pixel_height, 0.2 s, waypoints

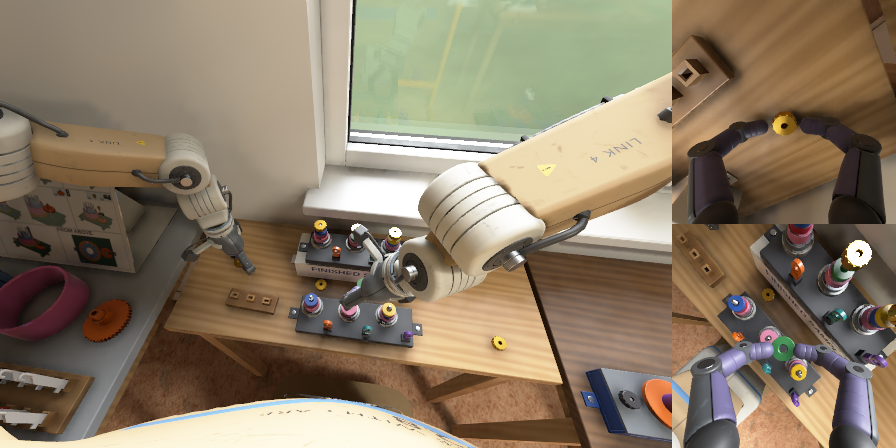R 51 465 216, -25 91 32, 78 0 63, 20, tips 0 -19 130, 0 17 130. L -232 580 327, 1 100 0, -73 0 68, 33, tips 0 25 130, 0 -24 131. Base. Camera 584, 0 79 61, 100 0 0

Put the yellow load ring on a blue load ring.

R353289117500483501485t500509495i500488494 L240262004500500500499t500500500i500500500 B500500500
